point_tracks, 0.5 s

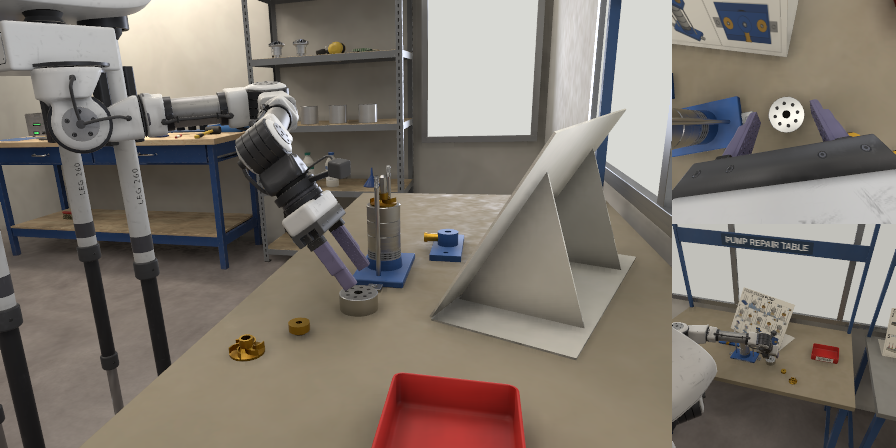R 26 69 735, 59 81 5, -28 26 -92, 70. Base. Camera 322, -5 -96 -26
0: (304.8, 203.7, 0.729)
1: (359.9, 259.3, 0.777)
2: (344.7, 280.5, 0.693)
base: (0.000, 0.000, 0.000)

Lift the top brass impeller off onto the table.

0: (290.5, 128.9, 0.724)
1: (345.7, 190.4, 0.765)
2: (331.4, 201.3, 0.694)
